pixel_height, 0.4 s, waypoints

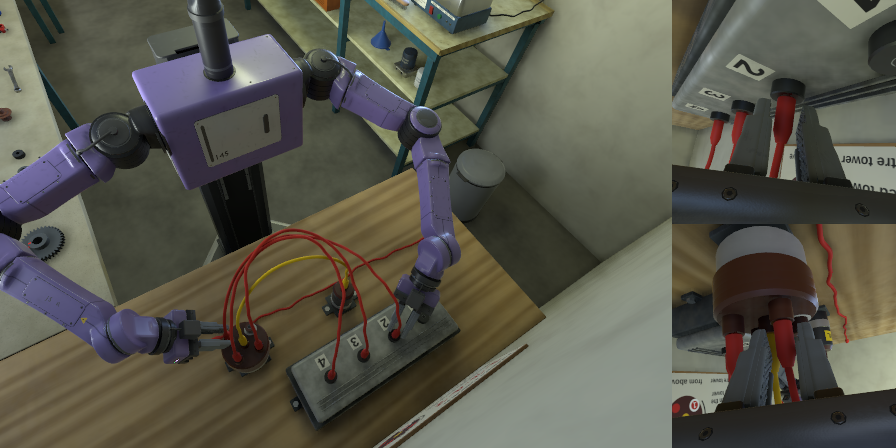R -193 845 224, 69 70 19, -27 0 96, 24. L 208 871 258, -35 70 -62, 88 1 -48, 24. Base. Camera 988, 6 85 53, 100 -7 0

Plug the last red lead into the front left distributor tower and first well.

R172332171495496506500 L423290152505502495500 B500500500
